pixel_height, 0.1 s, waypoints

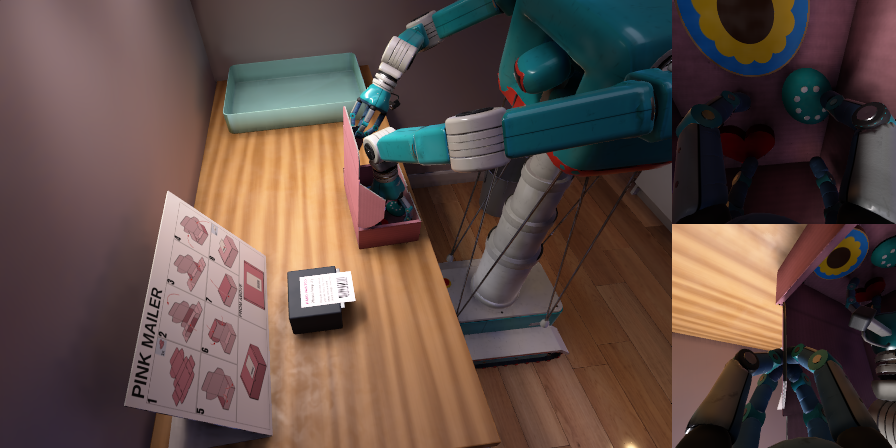R 25 618 868, -50 77 -40, 3 -44 -90, 0, tips 0 -6 122, 8 0 123, 0 7 122, -7 0 123. L 102 765 708, 12 99 -8, 59 0 81, 87, tips 0 52 123, 49 0 123, 0 -49 123, -48 0 123. Base. Camera 795, -4 75 66, 100 6 0

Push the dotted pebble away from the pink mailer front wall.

R357132178501501500499t501527478i460499459m501462462r540499444 L384215028497500509488t500496501i500500500m500500500r500500500 B499500500
